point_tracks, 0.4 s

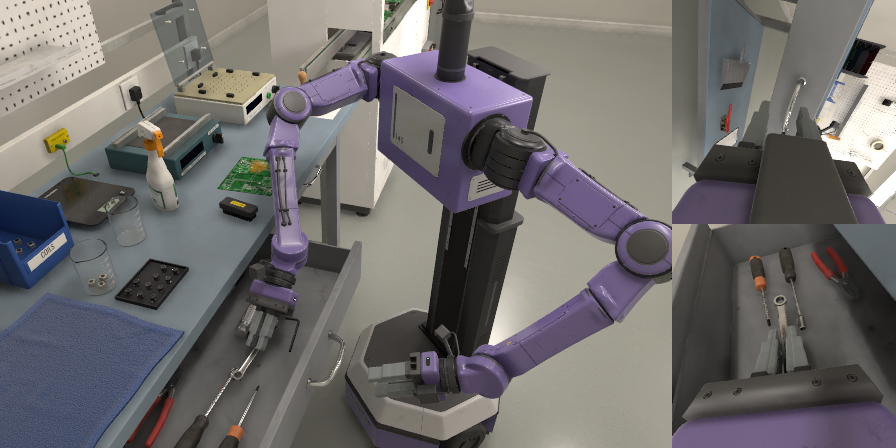R -164 246 1088, -30 91 -27, -93 -22 31, 12. L 81 305 1011, -94 18 29, -32 -75 -58, 40. Camera 907, -1 -80 -60
0: (275.2, 286.9, 1.120)
1: (262.8, 344.1, 1.083)
2: (249.0, 339.5, 1.093)
10: (439.5, 375.2, 0.976)
11: (372.9, 372.3, 0.994)
12: (381.6, 390.2, 1.029)

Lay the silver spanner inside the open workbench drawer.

0: (276.4, 300.8, 1.142)
1: (261.4, 356.4, 1.107)
2: (253.1, 353.5, 1.113)
10: (439.5, 375.2, 0.976)
11: (372.9, 372.2, 0.994)
12: (381.5, 390.2, 1.029)
